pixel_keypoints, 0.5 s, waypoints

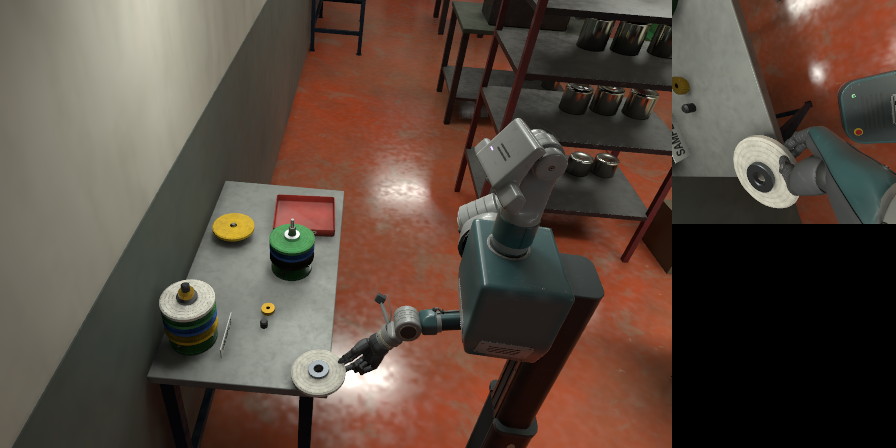R 11 381 1423, -90 40 -18, 5 51 86, 7, tips 21 61 113, 21 86 126, 3 80 126, -10 40 66, -21 39 60. Base. Camera 1246, 6 -78 -63

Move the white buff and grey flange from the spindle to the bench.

R541681504503706507502708502t502518483i501487500m500490498l500500500 B500500500
